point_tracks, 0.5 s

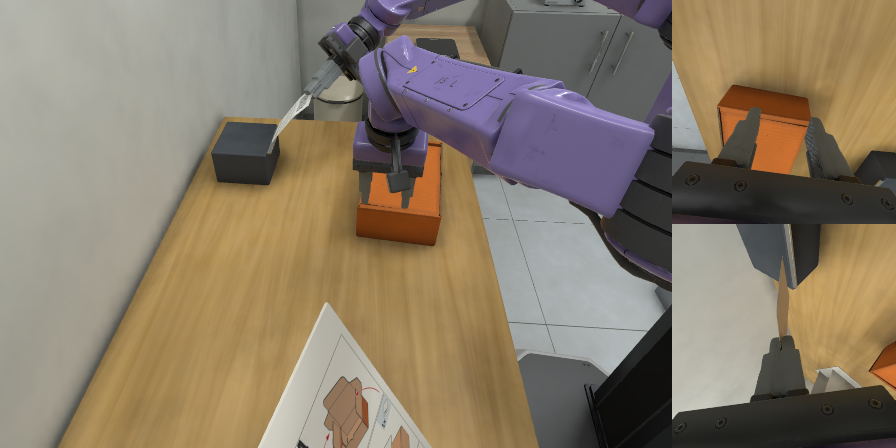R -42 -248 823, -65 76 -7, 65 60 46, 0. L 76 -45 674, 3 57 82, -98 -12 13, 50. Base. Camera 566, 0 -73 -69
0: (354.0, 42.6, 0.831)
1: (308.5, 85.5, 0.818)
2: (315.9, 93.6, 0.827)
10: (390.2, 135.6, 0.576)
11: (362.2, 190.9, 0.679)
12: (407.8, 196.1, 0.670)
base: (0.000, 0.000, 0.000)

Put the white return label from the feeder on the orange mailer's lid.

0: (424.0, 49.8, 0.798)
1: (377.9, 96.0, 0.788)
2: (385.1, 104.0, 0.797)
10: (389.7, 136.1, 0.576)
11: (361.7, 191.4, 0.679)
12: (407.4, 196.6, 0.670)
